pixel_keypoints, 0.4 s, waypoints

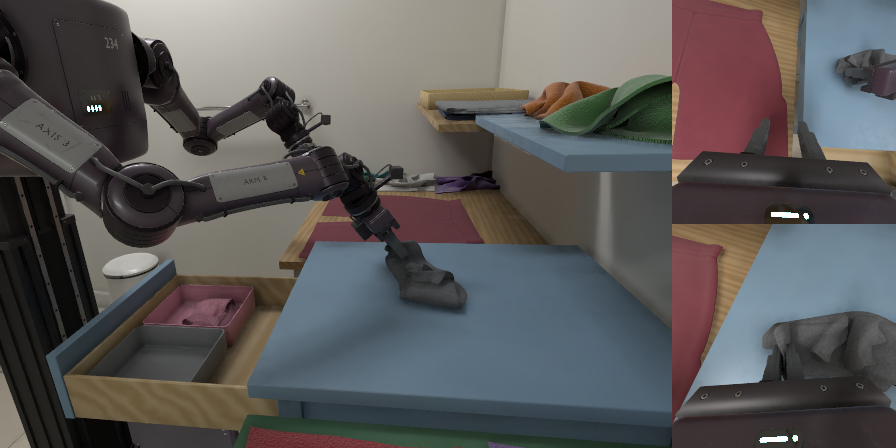R 132 56 841, 59 71 40, 27 29 -92, 6. L -17 -89 1015, 55 83 9, -14 20 -97, 40. Base. Camera 510, -4 -94 -33

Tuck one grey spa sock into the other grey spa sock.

R537449376572509392574520400 L466385500490448500494444500 B500500500
